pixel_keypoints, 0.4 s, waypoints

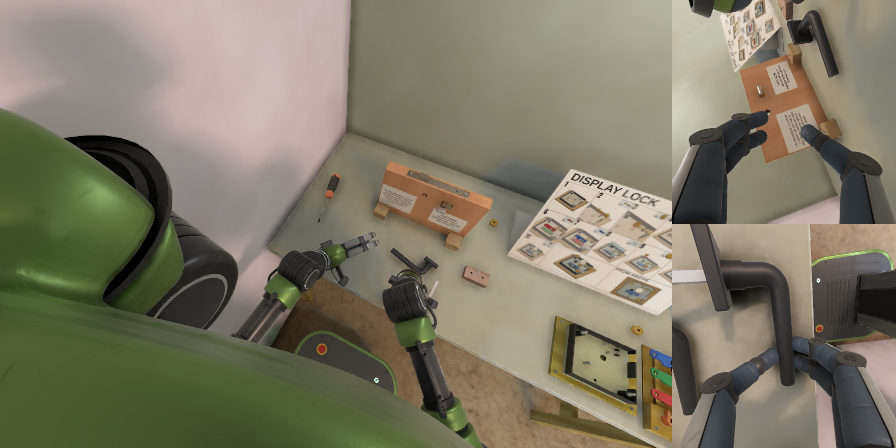R 179 216 803, 0 48 88, -49 76 -42, 11, tips 0 -13 144, 12 15 146, -12 15 146. L 90 47 774, 88 -33 36, -31 19 93, 36, tips 0 27 145, 12 -26 147, -12 -26 146. Base. Camera 825, 0 -48 -88

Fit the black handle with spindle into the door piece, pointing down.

R570590481562603481560612486t500528484i500476488m500475488 L492548499526528503535525492t500500500i500499500m500500500 B500500500
